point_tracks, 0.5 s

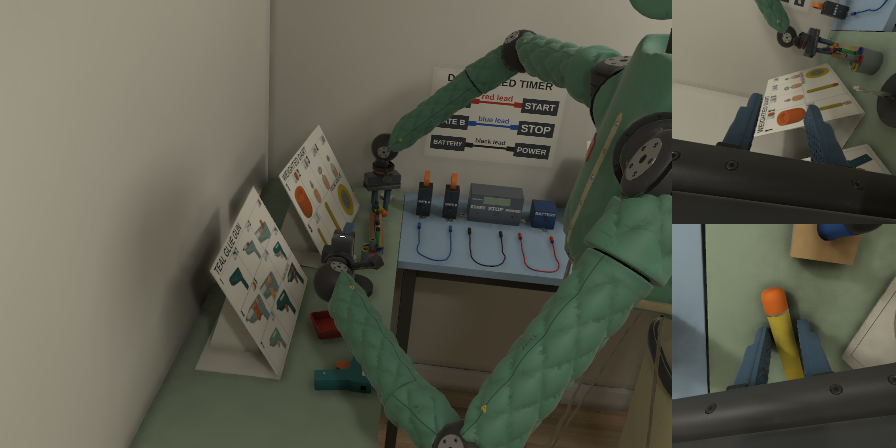R 142 -53 2398, -5 89 46, -95 10 -30, 28. L 30 30 1757, 17 -45 88, -5 89 46, 44. Base. Camera 1888, 5 -88 -46
0: (381.9, 172.6, 2.343)
1: (385.7, 206.0, 2.405)
2: (372.0, 207.4, 2.391)
10: (339.4, 260.8, 1.652)
11: (347.0, 247.6, 1.772)
12: (348.7, 223.9, 1.743)
base: (0.000, 0.000, 0.000)

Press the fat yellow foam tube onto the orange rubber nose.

0: (382.1, 168.4, 2.336)
1: (386.4, 201.9, 2.399)
2: (371.6, 203.4, 2.383)
10: (339.4, 260.8, 1.652)
11: (347.0, 247.5, 1.772)
12: (348.7, 223.8, 1.743)
